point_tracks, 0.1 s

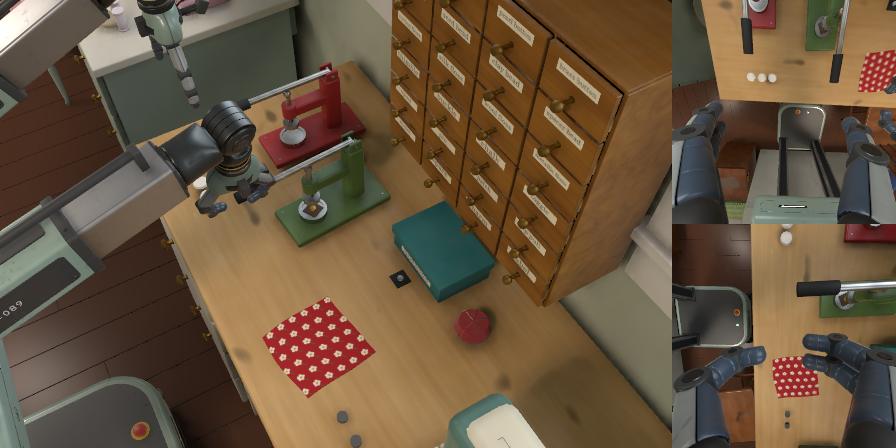R -176 -38 1204, -9 41 91, 84 -45 29, 35, tips 0 -26 129, 12 26 131, -12 26 131. L -280 -266 1223, 5 60 80, 47 70 -54, 126, tips 0 75 145, 12 -74 147, -12 -74 147. Camera 1204, -5 -60 -80
0: (231.7, 168.8, 1.095)
1: (220.6, 208.5, 1.196)
2: (248.6, 194.5, 1.212)
3: (0.000, -0.026, 0.129)
4: (0.012, 0.026, 0.131)
5: (-0.012, 0.026, 0.131)
10: (160.6, 16.9, 1.127)
11: (192.2, 97.7, 1.183)
12: (163.7, 50.3, 1.263)
13: (0.000, 0.075, 0.145)
14: (0.012, -0.074, 0.147)
15: (-0.012, -0.074, 0.147)

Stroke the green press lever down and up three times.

done
